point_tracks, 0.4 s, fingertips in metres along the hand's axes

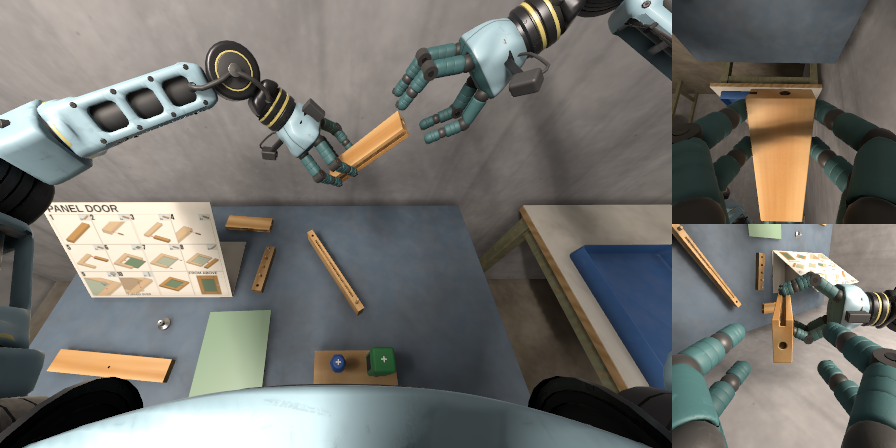R 125 -171 369, -71 40 58, -71 -40 -59, 62, tips 19 -39 131, 19 39 131, -19 38 131, -19 -39 131. L 14 -114 457, 71 42 57, 1 -81 58, 43, tips 19 27 130, 19 -32 131, -19 -31 131, -19 27 131. Base. Head 0 55. Camera 721, 0 -57 -82
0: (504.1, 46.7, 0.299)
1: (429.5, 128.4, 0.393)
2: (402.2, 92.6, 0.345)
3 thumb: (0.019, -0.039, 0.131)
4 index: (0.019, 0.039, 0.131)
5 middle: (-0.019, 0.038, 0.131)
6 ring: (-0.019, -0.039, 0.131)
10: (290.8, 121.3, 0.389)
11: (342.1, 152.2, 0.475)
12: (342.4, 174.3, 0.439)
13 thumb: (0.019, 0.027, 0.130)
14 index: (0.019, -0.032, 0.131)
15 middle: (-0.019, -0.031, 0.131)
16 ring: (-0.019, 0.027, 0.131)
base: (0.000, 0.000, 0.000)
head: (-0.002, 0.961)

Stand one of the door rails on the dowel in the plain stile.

0: (471.6, 71.7, 0.325)
1: (406.8, 140.9, 0.414)
2: (382.9, 113.3, 0.373)
3 thumb: (0.019, -0.032, 0.131)
4 index: (0.019, 0.033, 0.131)
5 middle: (-0.019, 0.032, 0.131)
6 ring: (-0.019, -0.032, 0.131)
10: (290.8, 121.3, 0.388)
11: (342.1, 154.6, 0.471)
12: (342.4, 171.5, 0.443)
13 thumb: (0.019, 0.000, 0.119)
14 index: (0.019, 0.011, 0.112)
15 middle: (-0.019, 0.013, 0.110)
16 ring: (-0.019, -0.015, 0.109)
head: (0.001, 0.961)
